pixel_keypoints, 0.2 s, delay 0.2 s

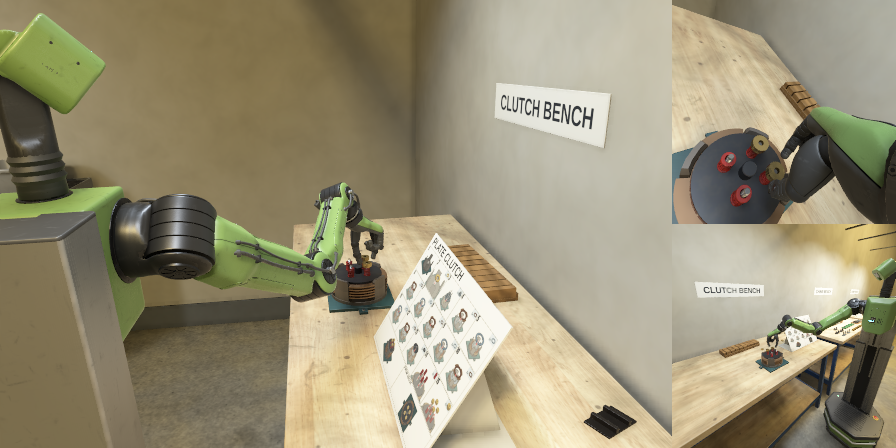R 85 92 1347, 5 94 32, 80 -23 56, 20, tips 15 23 125, 15 71 126, 6 43 74, -10 40 66. Base. Camera 646, -5 -95 -32

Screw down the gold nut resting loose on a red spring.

R528494503525556505534552501t500500500i500499499m501500500r500500500 B500500500
